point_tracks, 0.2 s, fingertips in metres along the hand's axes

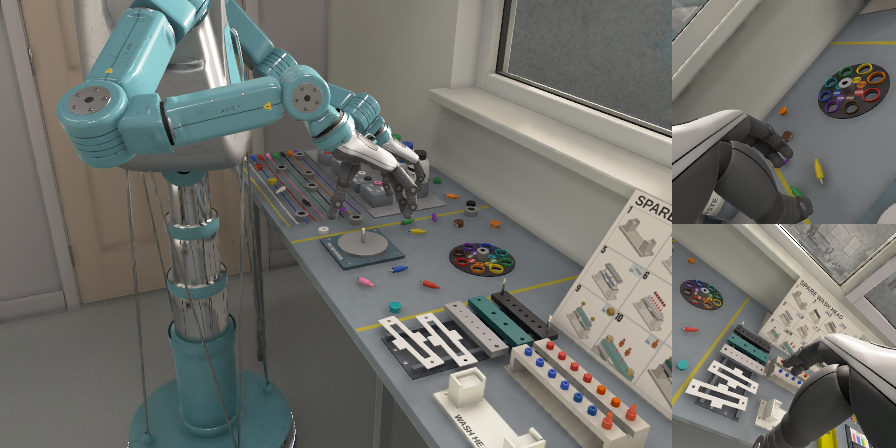R 53 -21 981, -1 89 45, 99 -6 14, 96, tips 15 -12 123, 23 106 124, 6 106 125. L 158 -82 1510, -2 89 45, -97 9 -21, 47, tips 15 -16 124, 24 -78 125, 6 -78 125. Base. Camera 725, 1 -89 -45
0: (371.6, 136.6, 0.928)
1: (332.2, 211.6, 0.973)
2: (404.5, 207.5, 0.990)
3 thumb: (0.015, -0.012, 0.123)
4 index: (0.023, 0.106, 0.124)
5 middle: (0.006, 0.106, 0.125)
10: (403.5, 142.0, 1.456)
11: (387.1, 190.2, 1.503)
12: (413.2, 188.1, 1.517)
13 thumb: (0.015, -0.016, 0.124)
14 index: (0.024, -0.078, 0.125)
15 middle: (0.006, -0.078, 0.125)
base: (0.000, 0.000, 0.000)

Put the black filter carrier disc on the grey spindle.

0: (370.7, 136.0, 0.928)
1: (331.4, 211.0, 0.973)
2: (403.6, 206.9, 0.990)
10: (402.9, 141.6, 1.457)
11: (386.4, 189.8, 1.503)
12: (412.9, 187.6, 1.518)
13 thumb: (0.015, -0.015, 0.124)
14 index: (0.024, -0.078, 0.126)
base: (0.010, -0.038, -0.090)
